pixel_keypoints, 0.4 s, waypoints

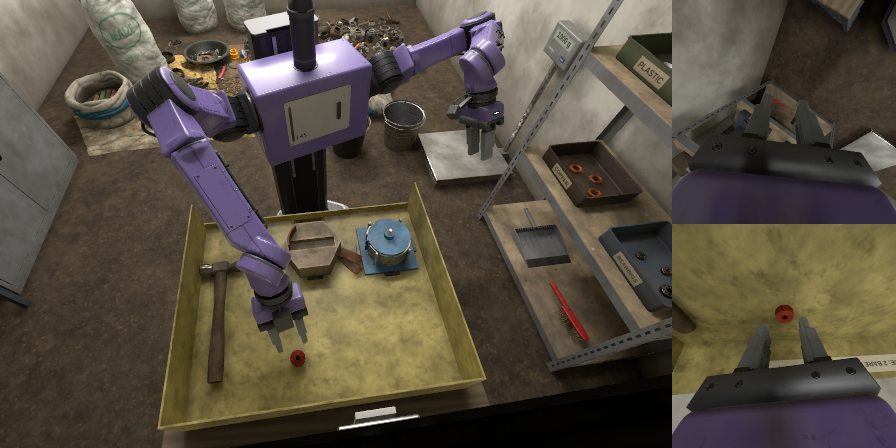R -94 238 665, 15 83 53, 94 -29 20, 41. L 364 -183 812, 23 80 56, -35 -46 81, 35. Base. Camera 756, 0 -56 -83

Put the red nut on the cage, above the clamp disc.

R447639546446704542473688541 L643320500 B500500500
